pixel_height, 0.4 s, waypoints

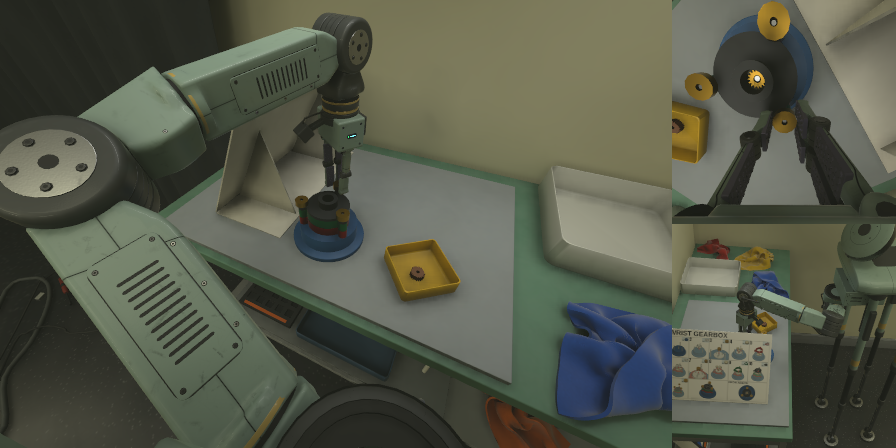R 7 332 461, 0 100 0, -47 0 88, 25. Base. Head 18 45. Camera 460, 0 71 71, 100 0 0

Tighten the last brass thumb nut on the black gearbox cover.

R338180128500511500495 B500500500 E500500
